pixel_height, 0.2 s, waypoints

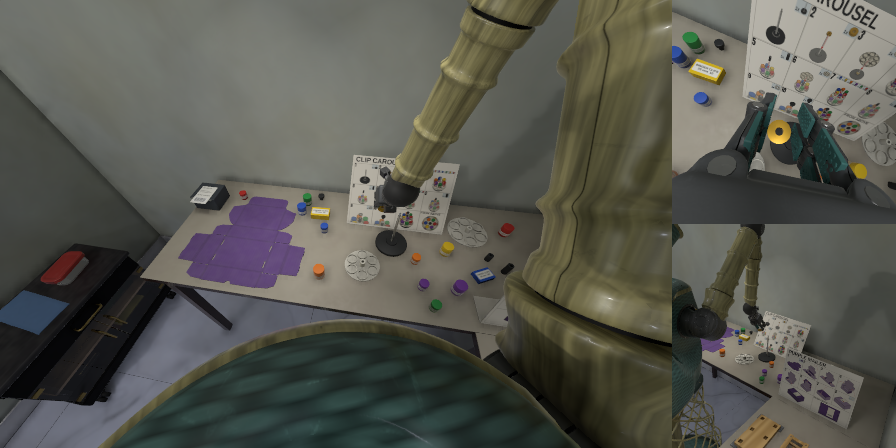R 164 537 567, 3 77 64, 100 0 -5, 31. Base. Camera 780, 0 76 65, 100 0 0

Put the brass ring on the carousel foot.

R382201238500500500494 B500500500
